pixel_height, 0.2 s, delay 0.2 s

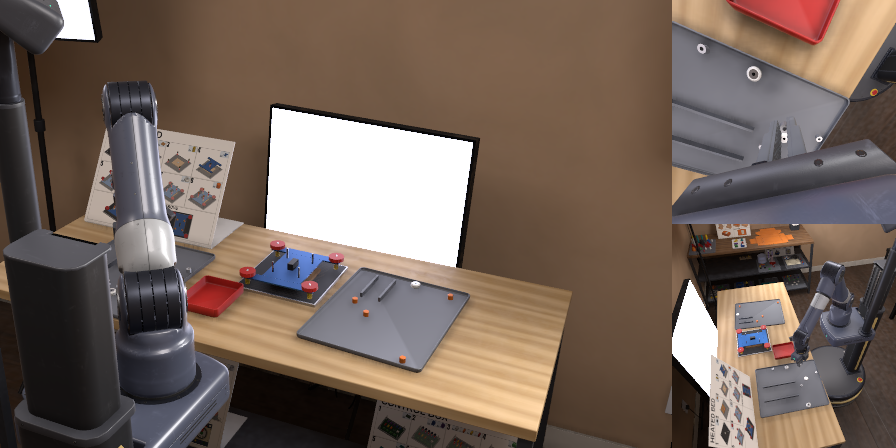R -448 892 1673, 0 100 0, 28 0 -96, 11. Base. Camera 976, 1 42 91, 100 -3 0

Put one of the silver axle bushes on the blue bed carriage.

R173253099500474500489 B500500500
